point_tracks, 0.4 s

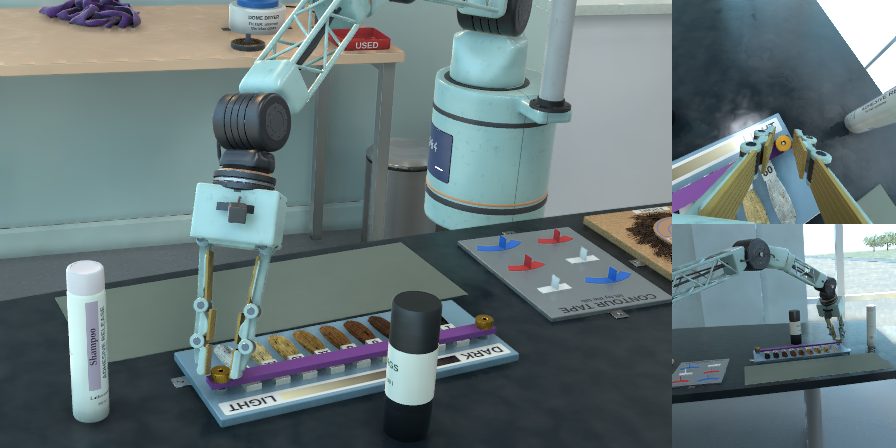R -160 189 1521, -12 99 -8, -99 -11 11, 33. Camera 839, 5 -92 -39
0: (231.5, 273.0, 1.530)
1: (239.0, 360.5, 1.518)
2: (202.1, 355.8, 1.524)

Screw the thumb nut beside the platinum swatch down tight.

0: (221.4, 272.5, 1.531)
1: (235.6, 358.2, 1.523)
2: (205.5, 358.3, 1.519)
